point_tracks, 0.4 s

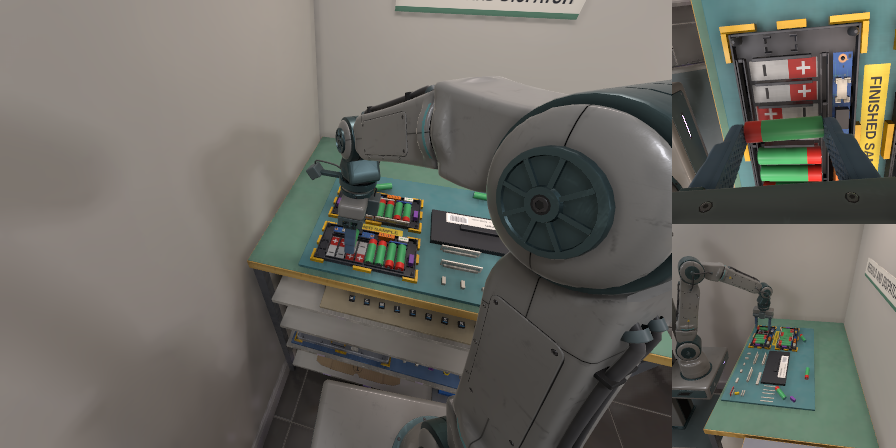R 38 27 609, -2 76 65, 26 -63 74, 64. Base. Camera 515, 0 -70 -72
0: (356.3, 189.3, 0.531)
1: (348.1, 248.9, 0.578)
2: (356.2, 223.3, 0.640)
base: (0.000, 0.000, 0.000)

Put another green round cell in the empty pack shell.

0: (356.5, 191.1, 0.533)
1: (348.6, 248.7, 0.584)
2: (356.2, 225.8, 0.639)
